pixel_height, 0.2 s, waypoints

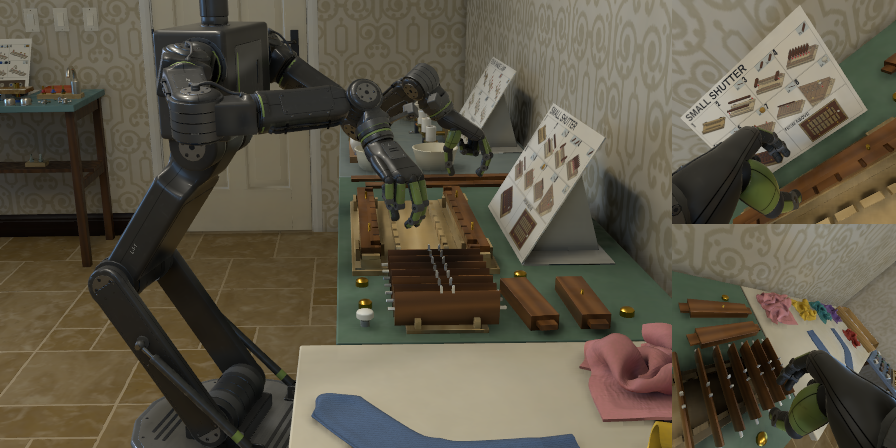R 113 433 1415, 0 100 0, 57 0 -82, 32, tips 15 24 124, 24 70 125, 6 70 125, -10 40 67, -21 39 59. L 283 447 1813, -1 100 0, -100 -1 -1, 47, tips 15 -16 125, 24 -78 125, 6 -78 126, -10 -40 66, -21 -39 60. Base. Camera 588, -1 30 95, 100 2 0

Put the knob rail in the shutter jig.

R403215156500500500499t500500500i500500500m500500501r500500500l500500501 L465169141500500500500t500500500i500500500m500500500r500500500l500500500 B503497498
